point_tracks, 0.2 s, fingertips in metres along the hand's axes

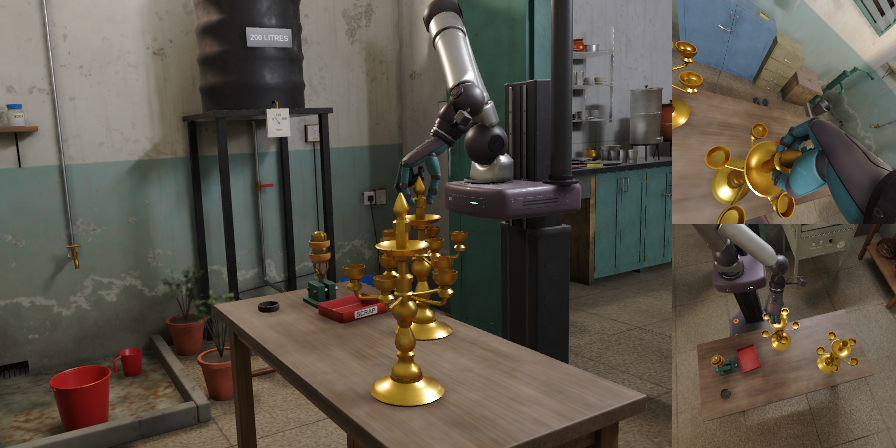R 186 -56 1327, 6 99 14, -100 6 4, 23, tips 14 28 124, 24 66 125, 7 66 124, -10 40 59, -21 39 54. Base. Camera 462, -5 -99 -15
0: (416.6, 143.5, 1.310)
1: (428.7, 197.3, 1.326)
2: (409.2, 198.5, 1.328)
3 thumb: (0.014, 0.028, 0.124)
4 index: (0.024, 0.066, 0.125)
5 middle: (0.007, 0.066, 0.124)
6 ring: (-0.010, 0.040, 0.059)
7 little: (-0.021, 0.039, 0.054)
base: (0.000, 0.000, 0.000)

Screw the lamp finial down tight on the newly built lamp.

0: (417.3, 143.3, 1.310)
1: (424.2, 198.0, 1.318)
2: (413.4, 197.5, 1.338)
3 thumb: (0.017, 0.041, 0.121)
4 index: (0.023, 0.060, 0.123)
5 middle: (0.006, 0.060, 0.123)
6 ring: (-0.010, 0.041, 0.057)
7 little: (-0.021, 0.040, 0.052)
